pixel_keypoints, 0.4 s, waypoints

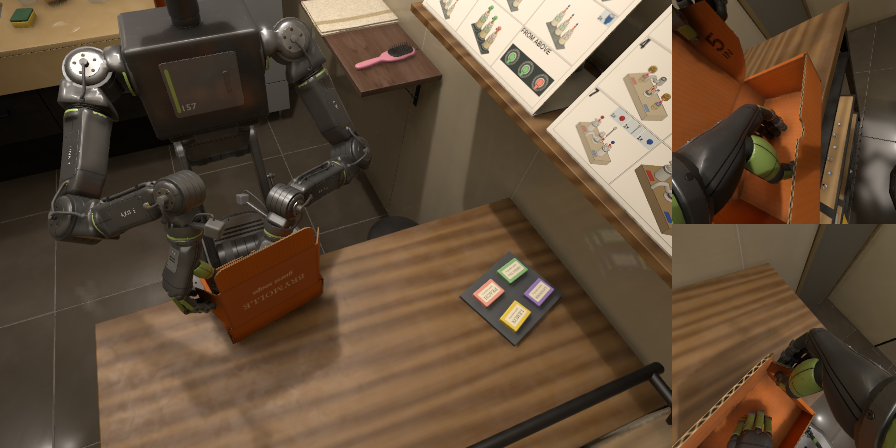R -233 143 802, 39 57 73, -57 77 -29, 8, tips 15 37 122, 20 59 124, 4 62 124, -13 64 122, -28 60 109. L -173 137 1007, -3 59 81, 43 -72 54, 53, tips 15 -15 124, 20 -84 125, 4 -81 125, -13 -83 122, -27 -85 110. Base. Camera 1734, 3 -59 -81

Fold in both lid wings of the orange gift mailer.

R336564499380599507366631488t500488501i501509501m500508501r500506499l501514499 L423550516438566518421606518t500503501i501502500m500500501r500500500l500501500 B500500500
